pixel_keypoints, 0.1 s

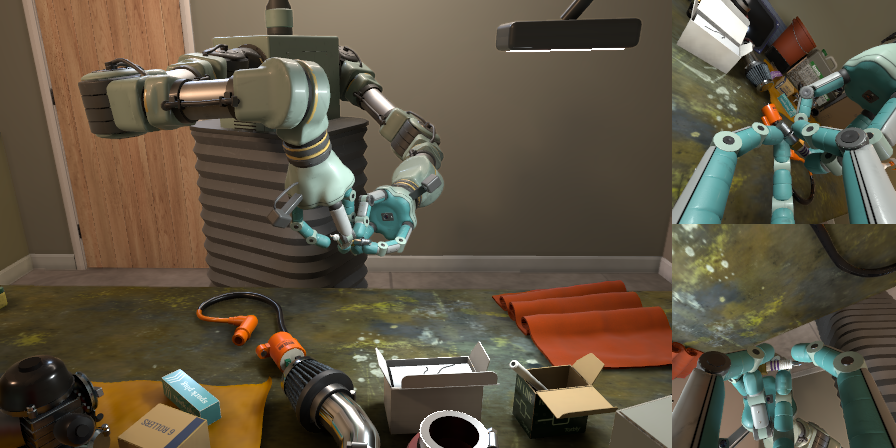R 1 20 746, 23 73 64, -46 -50 74, 25, tips 0 -20 146, 17 8 145, -20 11 147. L 39 29 744, -47 45 -76, -25 -89 -38, 7, tips 0 19 146, 7 -5 142, -5 -5 144. Camera 1240, -2 -95 -32

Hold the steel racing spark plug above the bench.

R479421498508530496492505501t500499500i502502501m501500500 L556476500524519502526537498t500480489i490510493m513517487
